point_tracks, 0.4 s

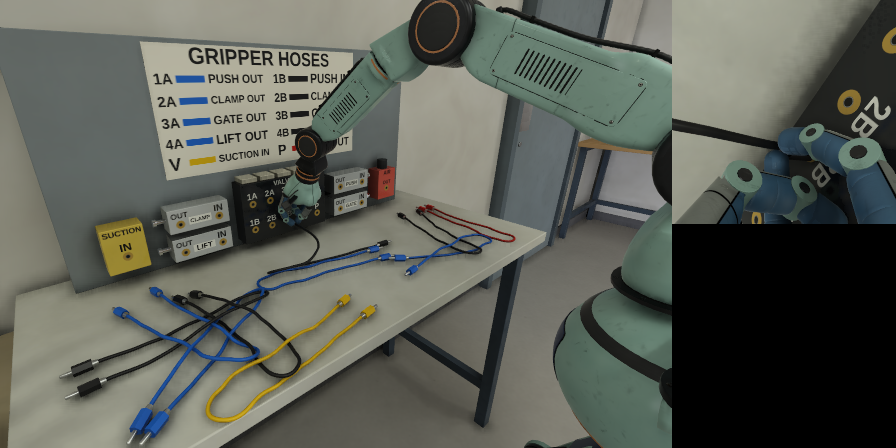R -112 -8 955, -27 71 65, -58 -66 48, 15, tips 0 28 101, 9 -1 143, -9 -1 143. Base. Camera 413, -1 -93 -37
0: (303.1, 185.6, 0.877)
1: (297.1, 224.2, 0.947)
2: (290.4, 215.8, 0.963)
3: (0.000, 0.028, 0.101)
4: (0.009, -0.001, 0.143)
5: (-0.009, -0.001, 0.143)
base: (0.000, 0.000, 0.000)

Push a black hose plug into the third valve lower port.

0: (300.4, 184.5, 0.881)
1: (294.5, 223.0, 0.951)
2: (287.3, 213.7, 0.969)
4: (0.001, 0.013, 0.146)
5: (0.003, 0.011, 0.144)
